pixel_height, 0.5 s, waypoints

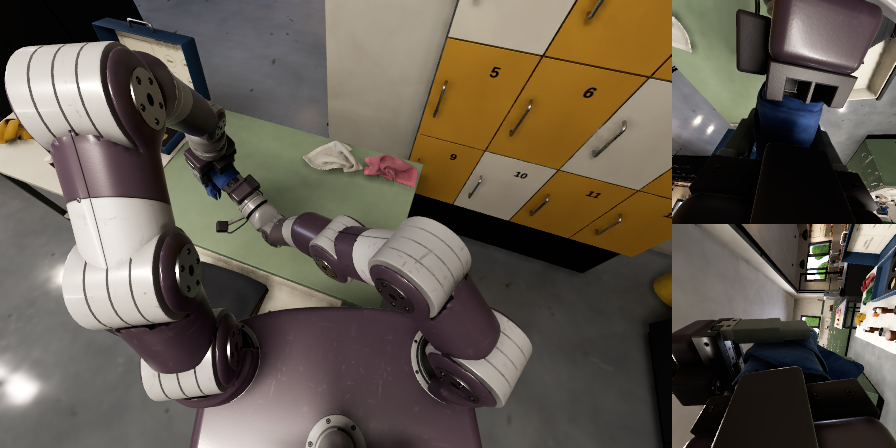R -294 555 483, -70 -36 62, -17 92 34, 23. L -292 573 476, -26 93 25, -66 1 -75, 66. Base. Head 0 60. Camera 1074, 0 87 50, 100 0 0

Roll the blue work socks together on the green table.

R212164519500500501509 L215171501500500500500 E498499
